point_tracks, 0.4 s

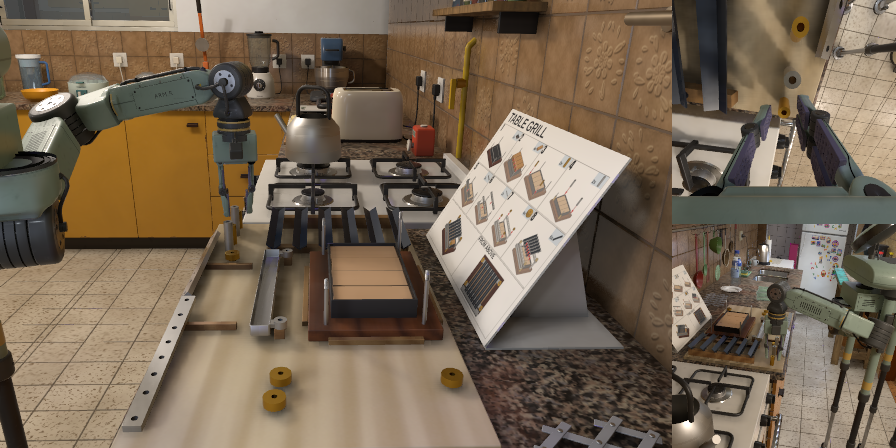R -200 -40 1118, -1 94 33, -98 6 -19, 32. Base. Camera 401, 1 -94 -34
0: (233.9, 145.1, 1.078)
1: (249.7, 202.8, 1.123)
2: (223.9, 204.1, 1.113)
base: (0.000, 0.000, 0.000)

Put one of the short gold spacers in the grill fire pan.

0: (234.5, 155.9, 1.084)
1: (244.3, 213.1, 1.127)
2: (230.5, 213.9, 1.122)
